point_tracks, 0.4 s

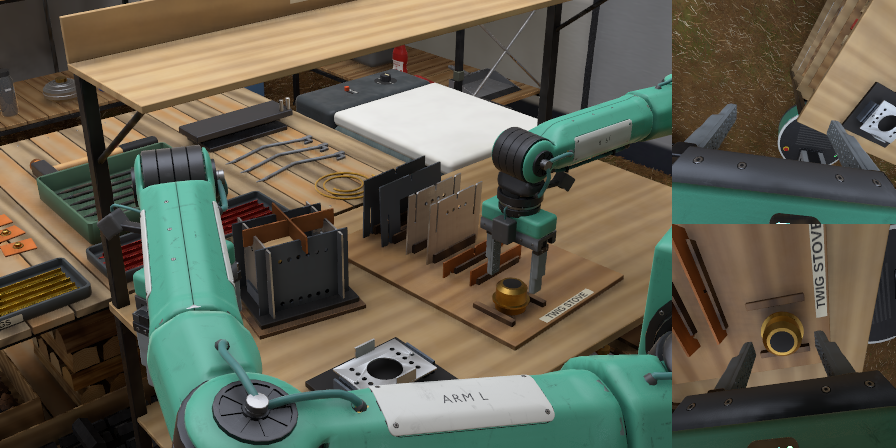R 284 82 1423, 3 88 47, 67 33 -66, 72. L -158 141 1008, 3 88 47, 58 -40 71, 110. Base. Camera 820, -2 -88 -47
0: (518.2, 207.0, 1.367)
1: (490.5, 263.8, 1.454)
2: (536.7, 285.0, 1.393)
10: (183.4, 256.3, 0.952)
11: (233.1, 320.9, 1.054)
12: (152.8, 378.0, 0.962)
base: (0.000, 0.000, 0.000)

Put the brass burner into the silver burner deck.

0: (515.7, 223.2, 1.381)
1: (488.3, 278.5, 1.468)
2: (533.9, 300.1, 1.407)
10: (183.3, 256.2, 0.952)
11: (233.1, 320.7, 1.054)
12: (152.9, 377.9, 0.962)
